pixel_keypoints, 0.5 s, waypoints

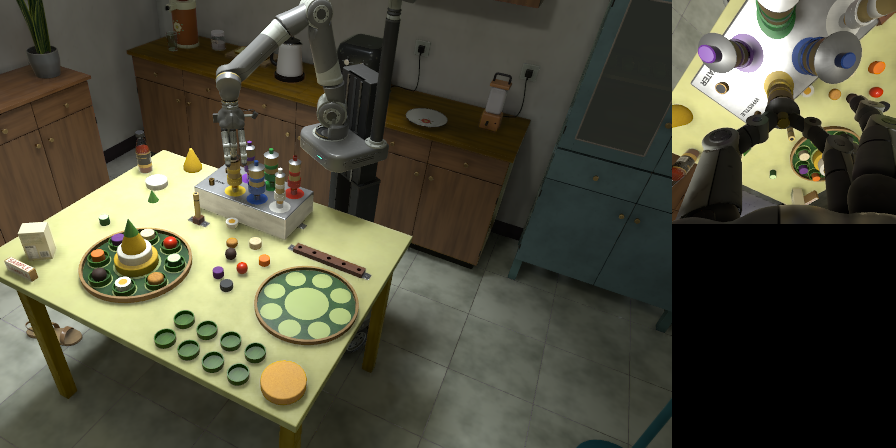R -399 -284 1972, -6 83 55, 29 54 -79, 12, tips 0 -20 176, 30 94 176, 0 15 178, -30 95 176. Base. Camera 2133, 8 -79 -60

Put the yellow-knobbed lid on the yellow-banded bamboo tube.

R396351504397391502397395507t500509497i500500500m500488495r500500500 B500500500
